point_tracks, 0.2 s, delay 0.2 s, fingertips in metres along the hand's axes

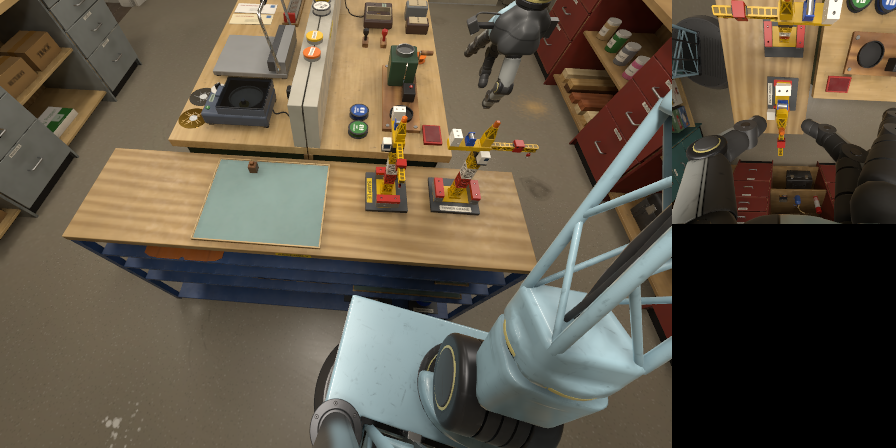R 358 -320 679, 0 48 88, 8 -88 48, 47, tips 0 -36 176, 30 124 157, 0 34 178, -30 124 157. Base. Camera 1698, 0 -49 -87
0: (513.8, 33.9, 0.574)
1: (488.6, 97.0, 0.663)
2: (483.9, 78.6, 0.695)
3 thumb: (0.000, -0.036, 0.176)
4 index: (0.030, 0.124, 0.157)
5 middle: (0.000, 0.034, 0.178)
6 ring: (-0.030, 0.124, 0.157)
base: (0.000, 0.000, 0.000)

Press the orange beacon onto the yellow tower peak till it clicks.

0: (511.3, 32.6, 0.573)
1: (486.3, 96.3, 0.661)
2: (481.5, 77.3, 0.695)
3 thumb: (0.000, -0.037, 0.176)
4 index: (0.030, 0.124, 0.158)
5 middle: (0.000, 0.035, 0.178)
6 ring: (-0.030, 0.125, 0.157)
